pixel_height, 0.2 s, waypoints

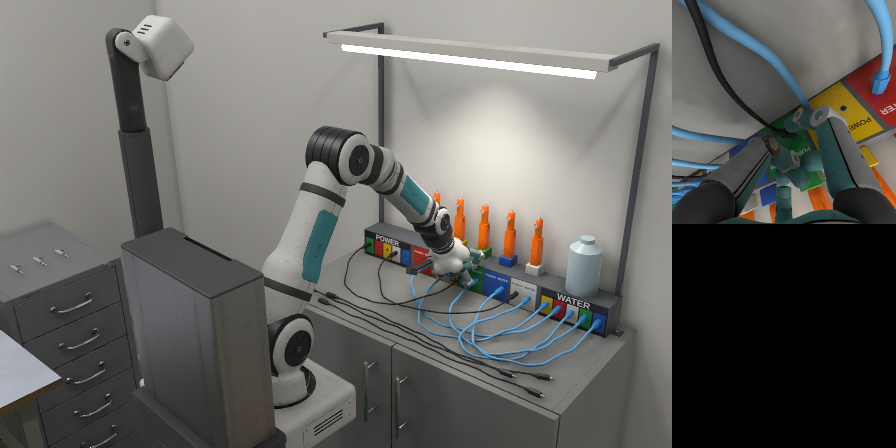R 295 835 1566, 36 84 40, 57 -54 62, 39, tips 0 28 100, 14 -5 141, 16 22 108, -16 22 108, -12 -5 139. Base. Camera 875, -1 39 92, 100 3 0

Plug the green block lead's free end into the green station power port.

R458278040500500500500t500500499i501500503m500500501r500500500l481498508 B500500500
